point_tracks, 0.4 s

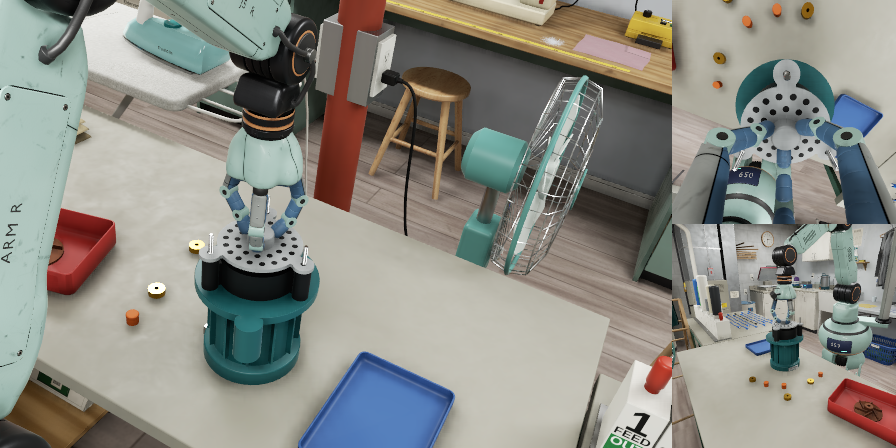R -98 9 864, -13 80 58, 85 39 -36, 28, tips 0 -20 146, 20 12 146, -20 11 146. Base. Camera 733, 13 -81 -58
0: (265.0, 149.3, 0.794)
1: (243.9, 222.9, 0.872)
2: (274.1, 237.8, 0.855)
3: (0.000, -0.020, 0.146)
4: (0.020, 0.012, 0.146)
5: (-0.020, 0.011, 0.146)
base: (0.000, 0.000, 0.000)

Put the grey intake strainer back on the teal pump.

0: (264.9, 149.5, 0.794)
1: (241.8, 222.0, 0.874)
2: (276.1, 239.0, 0.854)
3: (0.000, -0.026, 0.146)
4: (0.022, 0.013, 0.146)
5: (-0.022, 0.012, 0.146)
